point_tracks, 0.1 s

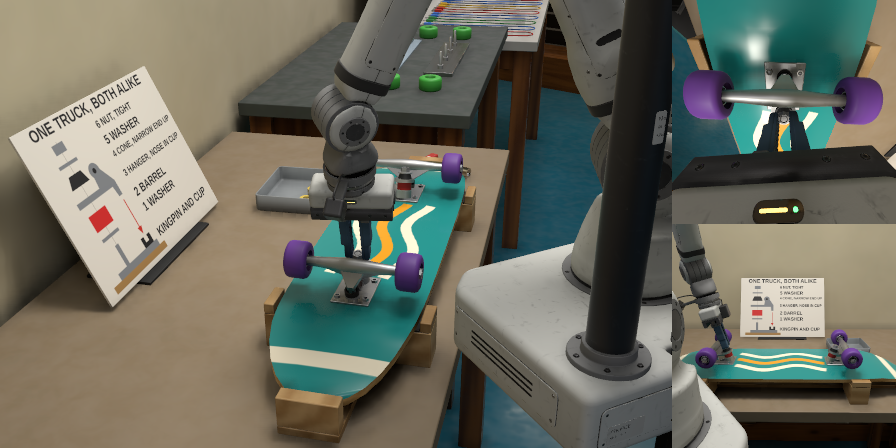R 31 37 1177, 9 76 64, -99 -2 16, 13. Base. Camera 1489, -3 -90 -43
0: (350.1, 181.9, 1.101)
1: (368.2, 249.1, 1.174)
2: (345.4, 248.5, 1.180)
base: (0.000, 0.000, 0.000)

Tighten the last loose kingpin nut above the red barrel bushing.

0: (350.8, 182.5, 1.101)
1: (363.7, 251.7, 1.173)
2: (351.8, 247.4, 1.182)
